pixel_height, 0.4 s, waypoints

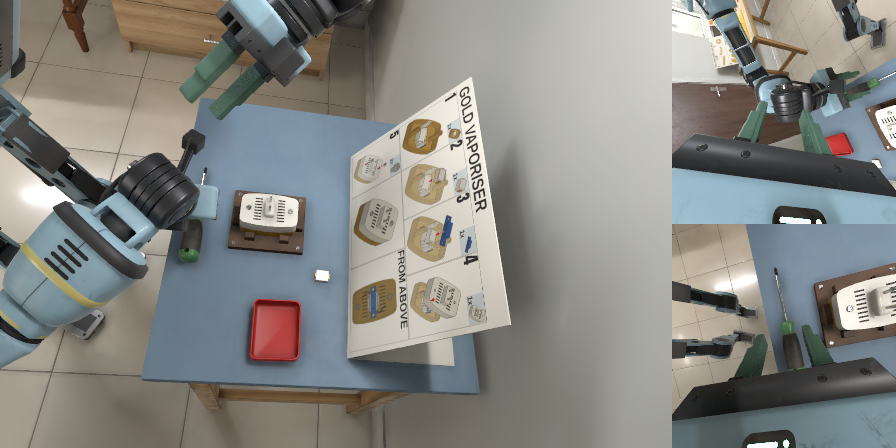R -126 677 376, 1 90 43, 100 0 -2, 50. L -76 407 369, -65 57 -49, 46 82 34, 46. Camera 758, 16 87 47, 98 -18 0

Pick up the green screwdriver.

R189204078499500500500 L207130338502521482500
